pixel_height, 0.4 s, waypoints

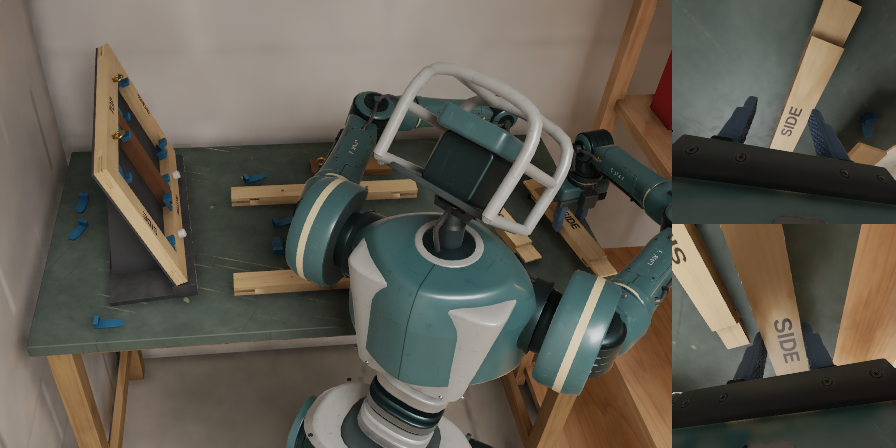R 549 1076 1209, 0 100 0, 95 0 31, 42. L 379 1082 1322, 0 100 0, 89 0 45, 64. Base. Camera 1149, 3 67 74, 100 -4 0

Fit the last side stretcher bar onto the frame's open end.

R566222073500500500490 L481189067500500500500 B492508453
